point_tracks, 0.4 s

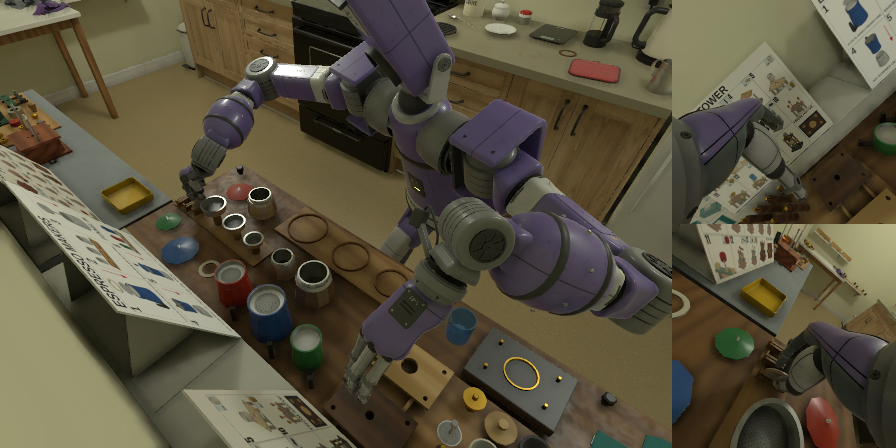R -407 -77 1188, 0 72 69, -75 -46 48, 14, tips 15 32 125, 23 62 126, 6 61 125, -10 40 66. L 68 185 567, 0 72 69, 81 -41 42, 96, tips 15 12 123, 21 -106 124, 4 -106 125, -13 -107 122. Base. Camera 832, 0 -72 -70
0: (186.5, 163.3, 1.105)
1: (200.1, 199.3, 1.180)
2: (193.4, 194.3, 1.196)
3: (0.015, 0.032, 0.125)
4: (0.023, 0.062, 0.126)
5: (0.006, 0.061, 0.125)
6: (-0.010, 0.040, 0.066)
10: (391.1, 305.3, 0.483)
11: (413.1, 332.8, 0.591)
12: (350.6, 378.4, 0.542)
13: (0.015, 0.012, 0.123)
14: (0.021, -0.106, 0.124)
15: (0.004, -0.106, 0.125)
16: (-0.013, -0.107, 0.122)
base: (0.000, 0.000, 0.000)

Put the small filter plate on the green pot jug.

0: (186.5, 163.2, 1.105)
1: (198.7, 198.2, 1.183)
2: (194.8, 195.3, 1.193)
3: (0.015, 0.041, 0.125)
4: (0.024, 0.053, 0.126)
5: (0.006, 0.053, 0.126)
6: (-0.010, 0.041, 0.066)
